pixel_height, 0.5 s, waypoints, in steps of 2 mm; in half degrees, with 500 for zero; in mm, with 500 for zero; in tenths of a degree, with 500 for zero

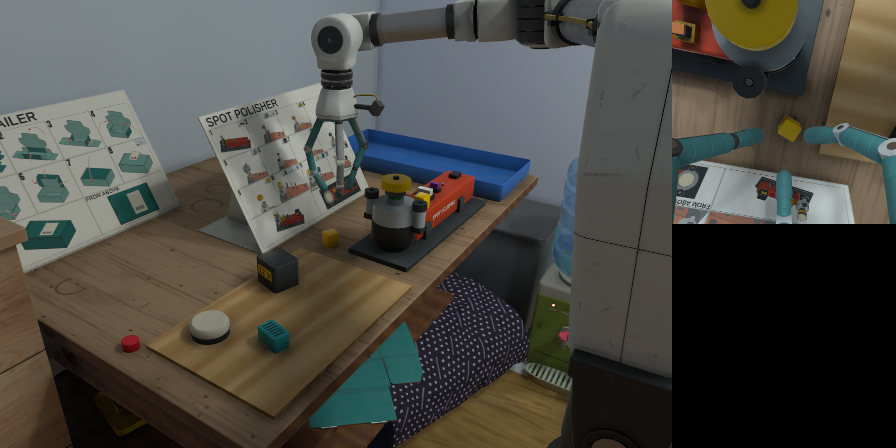R 4 420 1036, 1 100 0, -81 1 -59, 43, tips 0 -28 200, 24 14 200, -24 14 200. Base. Camera 1297, 0 44 90, 100 0 0

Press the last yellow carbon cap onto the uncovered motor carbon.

R331218403500504501501t500500500i500500500m500500500 B500500500
